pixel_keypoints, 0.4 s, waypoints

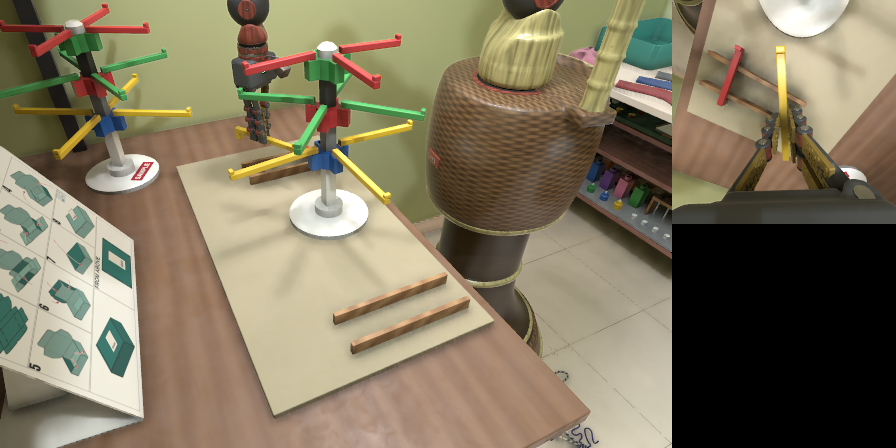R -175 -215 1078, -1 79 62, -55 51 -66, 11. Base. Camera 634, 0 -78 -62

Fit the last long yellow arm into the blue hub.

R427274473432349473432354477 B500500500
